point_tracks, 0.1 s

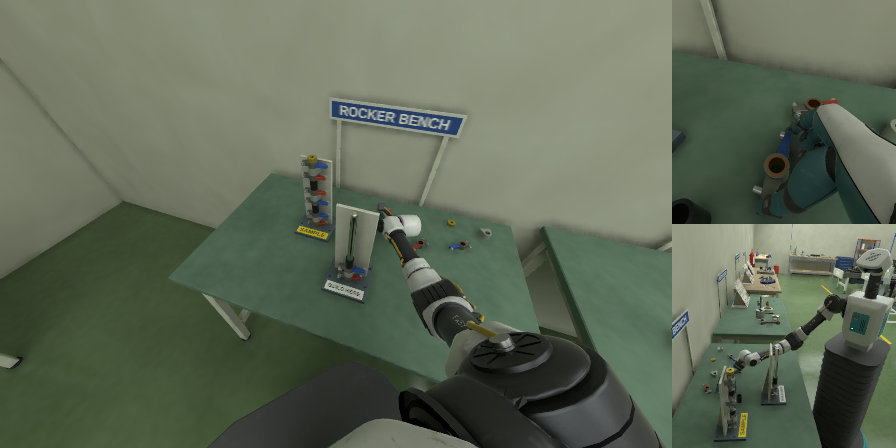R 153 8 950, -55 42 72, 34 -68 66, 58, tips 15 -3 124, 15 96 126, 6 44 69, -10 40 61, -21 40 55. Base. Head -26 44. Camera 703, 2 -70 -72
0: (391.9, 212.0, 0.864)
1: (368.9, 231.4, 0.925)
2: (373.2, 218.8, 0.976)
3: (0.015, -0.003, 0.124)
4: (0.015, 0.096, 0.126)
5: (0.006, 0.044, 0.069)
6: (-0.010, 0.040, 0.061)
7: (-0.021, 0.040, 0.055)
base: (0.000, 0.000, 0.000)
head: (-0.459, 0.762)

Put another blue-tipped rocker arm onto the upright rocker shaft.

0: (392.1, 211.5, 0.862)
1: (369.5, 229.8, 0.927)
2: (372.9, 219.6, 0.969)
3: (0.015, 0.016, 0.126)
4: (0.015, 0.079, 0.128)
5: (0.006, 0.044, 0.066)
6: (-0.010, 0.040, 0.059)
7: (-0.021, 0.040, 0.053)
head: (-0.457, 0.762)
